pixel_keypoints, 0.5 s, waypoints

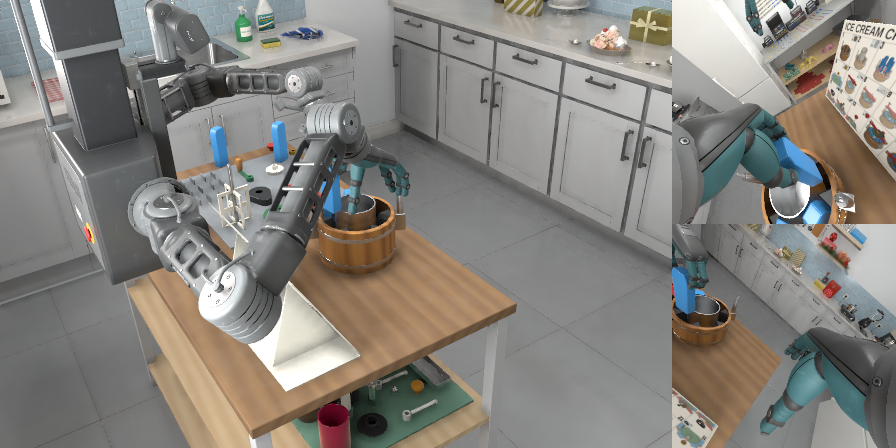R 75 -51 1331, 6 86 51, 75 -38 55, 96, tips 15 -12 123, 21 106 124, 4 106 125, -13 107 122. L -16 -142 1696, 5 85 53, -63 -38 68, 42, tips 15 -17 124, 23 -74 125, 6 -74 125, -10 -42 56. Base. Camera 1035, -6 -86 -51

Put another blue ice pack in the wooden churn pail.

R535377500 L492404532489462527500471533t501478495i499511498m500511497r500501500
